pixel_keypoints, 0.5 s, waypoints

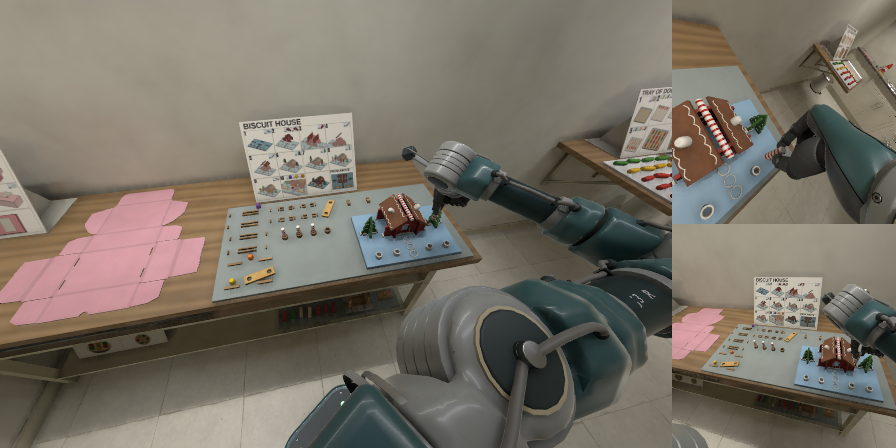R 288 -44 625, 2 65 76, 76 -50 41, 1, tips 15 33 125, 16 56 126, 7 44 66, -10 42 58, -21 40 53. Base. Head -43 49. Camera 631, 0 -66 -75

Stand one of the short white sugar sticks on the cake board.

R637460576618506568621502562t501507498i501492498m500500500r500499500l501500500 E500500
